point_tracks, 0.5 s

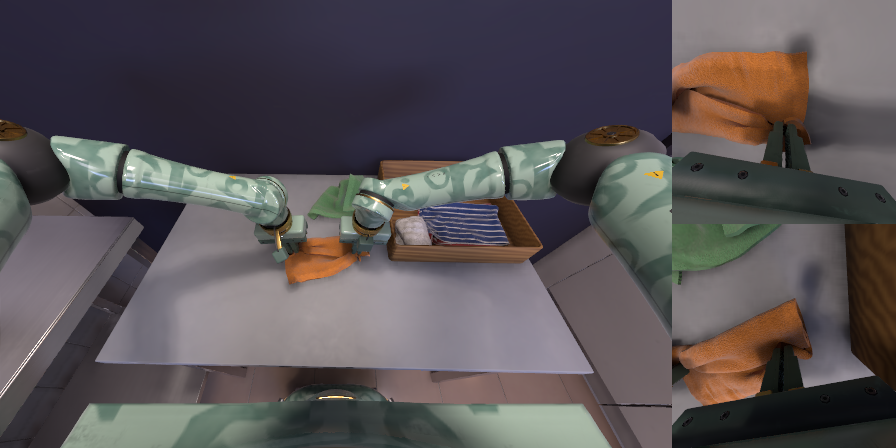R 55 67 597, -10 54 84, 100 6 8, 3. L -115 65 599, 10 53 84, -100 6 8, 6. Base. Head 0 52. Camera 1338, 0 -62 -79
0: (365.2, 224.1, 0.497)
1: (351.4, 247.9, 0.596)
2: (360.0, 248.3, 0.598)
10: (277.8, 223.3, 0.498)
11: (287.1, 247.4, 0.600)
12: (296.6, 246.9, 0.598)
base: (0.000, 0.000, 0.000)
head: (0.000, 0.908)

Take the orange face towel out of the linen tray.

0: (364.8, 224.4, 0.502)
1: (349.0, 247.7, 0.602)
2: (361.9, 248.4, 0.604)
10: (277.9, 224.3, 0.503)
11: (285.6, 247.9, 0.606)
12: (298.3, 247.3, 0.603)
head: (0.002, 0.907)
